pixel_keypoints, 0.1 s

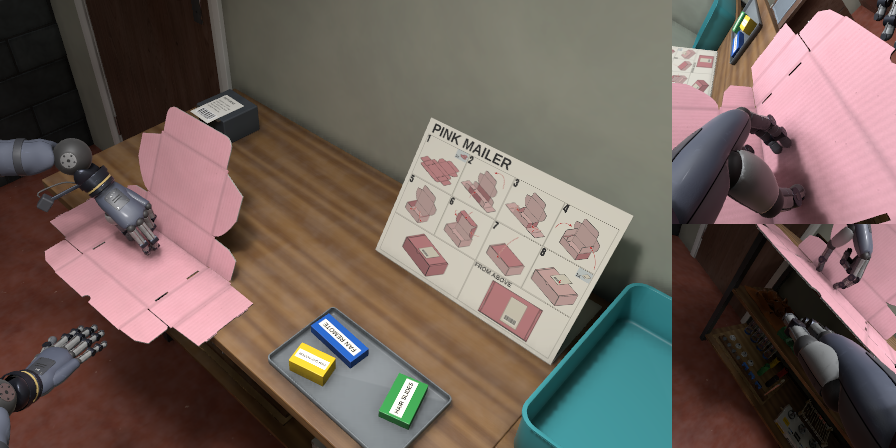R -514 300 1237, 8 55 83, 27 -81 52, 30, tips 56 103 75, 27 144 97, 5 154 102, -17 145 97, -40 123 85. L -417 38 1376, 15 62 77, -80 -38 46, 45, tips 15 -17 124, 24 -76 125, 6 -77 125, -10 -40 66, -22 -39 60. Base. Camera 1750, 0 -74 -67

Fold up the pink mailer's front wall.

R204666526225724523238685525t501500500i500500500m500501500r500500500l500500500 L282476506294519506316539505t500500500i500499500m500500500r500500500l500500500 B500500500
